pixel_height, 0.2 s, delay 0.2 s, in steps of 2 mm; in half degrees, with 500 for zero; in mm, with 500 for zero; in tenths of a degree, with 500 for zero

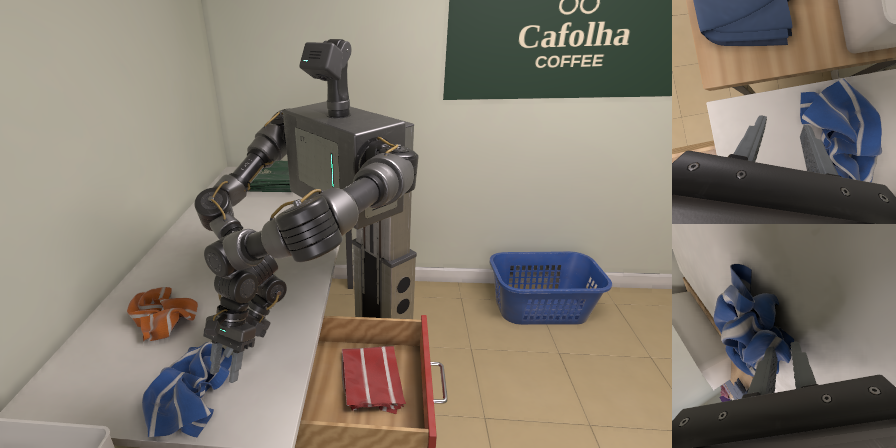R -327 895 974, -52 71 -48, 53 71 47, 20. L -287 773 781, -20 92 -34, -87 0 50, 46. Base. Camera 1723, -2 46 89, 100 4 0

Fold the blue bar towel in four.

R231352414500500500493 L223371475 B500500500
